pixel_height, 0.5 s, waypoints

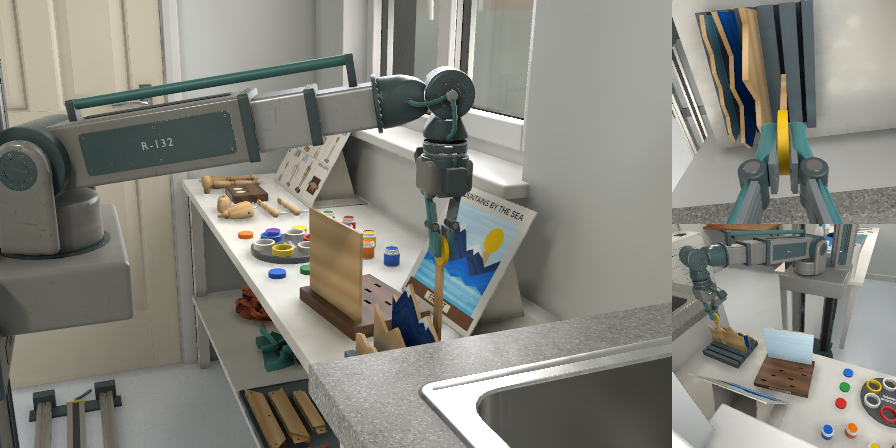R 159 328 993, 0 100 0, 97 0 26, 5. Camera 562, 0 28 96, 100 0 0

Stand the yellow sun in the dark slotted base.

R413206264501597500495
